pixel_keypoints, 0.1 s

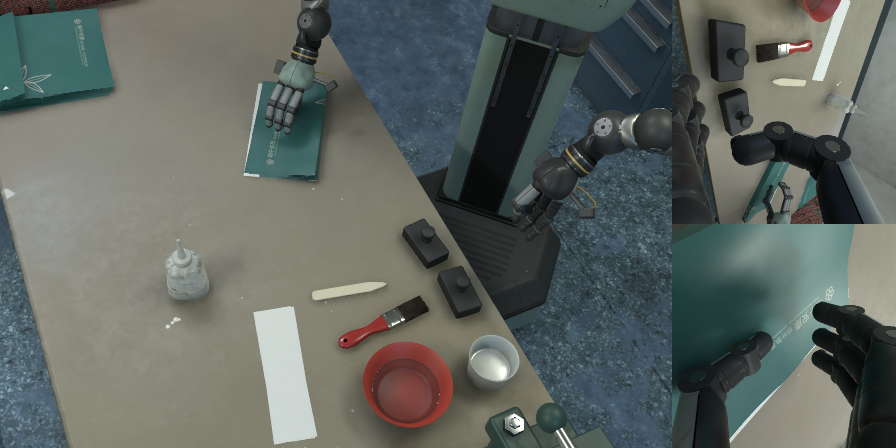R -119 -233 1821, -30 91 27, -27 19 -94, 32, tips 0 -19 145, 23 31 147, 0 31 147, -23 31 147. L 319 -8 1456, -66 64 39, -60 -14 -79, 33, tips 0 -22 106, 23 -73 147, 0 -73 147, -23 -74 147. Camera 1425, 5 -55 -83

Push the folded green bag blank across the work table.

R456258509444331511435332508t500498501i500500500m500500500r500500500 L721428500664489498678495501t500500500i500500499m500500500r500500500
